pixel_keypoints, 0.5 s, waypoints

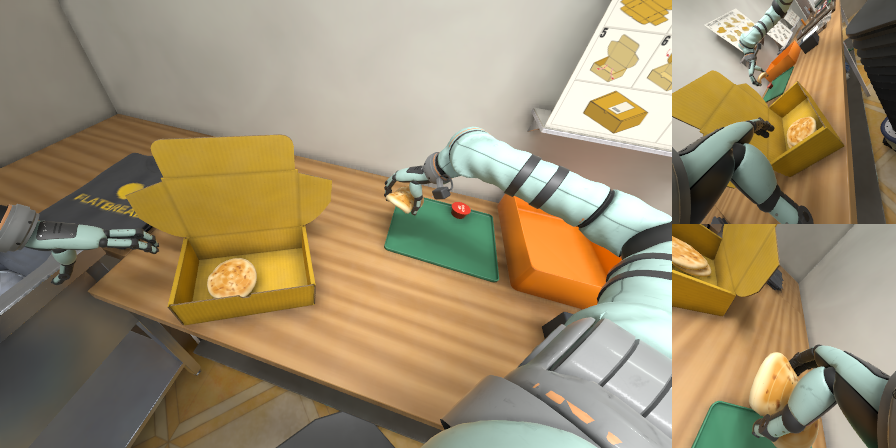R 153 -52 640, -6 69 73, -73 -53 44, 57, tips 13 -1 104, 18 69 105, 4 70 106. L -382 74 459, 1 67 75, -89 35 -30, 81, tips 13 31 89, 18 -110 90, 4 -110 91. Base. Head -32 40. Camera 1373, 6 -69 -72

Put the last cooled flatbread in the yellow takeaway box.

R529436357533513386508495369t500504500i500499500m500497500 L223492500243580500309547500t500500500i500500500m500500500 B500500501
